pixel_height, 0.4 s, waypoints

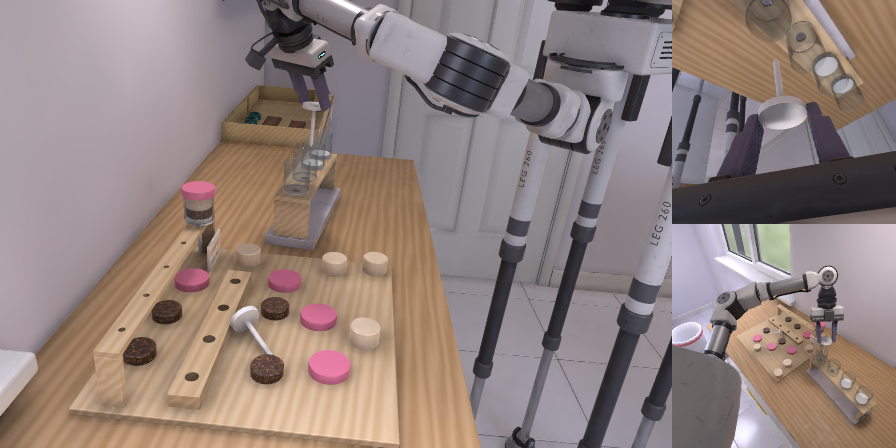R -24 233 1061, 30 89 34, -75 0 66, 43. Base. Camera 515, 3 42 91, 100 -7 0

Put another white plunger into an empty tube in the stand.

R307108253504499496494 B500500500
